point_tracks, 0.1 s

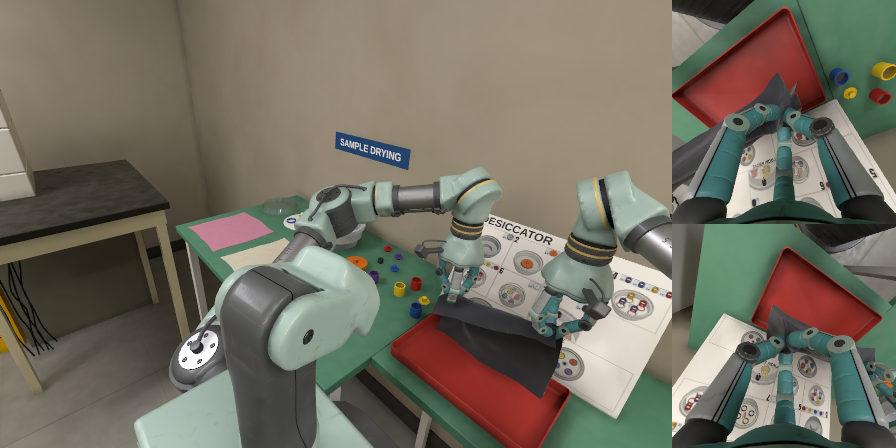R 378 183 567, -3 90 44, -65 -35 67, 4, tips 0 -2 147, 12 8 142, -11 9 148. L 255 153 725, -3 90 44, -65 -35 67, 4, tips 0 5 148, 11 -6 148, -11 -6 147. Base. Camera 616, 3 -90 -44
0: (578.4, 271.1, 0.514)
1: (561.4, 333.0, 0.559)
2: (546.3, 325.2, 0.575)
3: (0.000, -0.002, 0.147)
4: (0.012, 0.008, 0.142)
5: (-0.011, 0.009, 0.148)
10: (461.3, 245.0, 0.672)
11: (445.8, 289.6, 0.733)
12: (455.5, 294.9, 0.716)
13: (0.000, 0.005, 0.148)
14: (0.011, -0.006, 0.148)
15: (-0.011, -0.006, 0.147)
base: (0.000, 0.000, 0.000)

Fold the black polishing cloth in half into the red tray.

0: (580.9, 272.3, 0.512)
1: (563.9, 334.4, 0.557)
2: (548.0, 326.2, 0.573)
3: (0.000, 0.012, 0.139)
4: (0.010, 0.006, 0.141)
5: (0.007, -0.004, 0.138)
10: (462.8, 245.5, 0.670)
11: (447.8, 290.5, 0.730)
12: (455.9, 295.0, 0.716)
13: (0.000, -0.011, 0.140)
14: (-0.005, 0.003, 0.138)
15: (0.005, 0.003, 0.138)
base: (-0.004, 0.018, 0.000)
